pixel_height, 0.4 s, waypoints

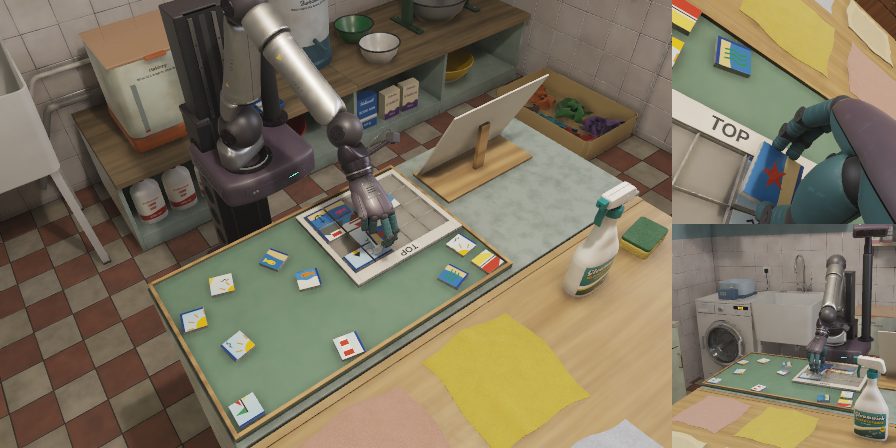R 53 879 854, 2 100 -4, 46 -5 -89, 45, tips 15 17 124, 24 76 126, 7 77 125, -10 43 56, -22 42 51. Base. Camera 950, -4 70 71, 100 5 0

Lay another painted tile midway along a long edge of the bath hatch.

R369211073496569500485t501518497i498490498m500491498r500500500l500500500 B500500500
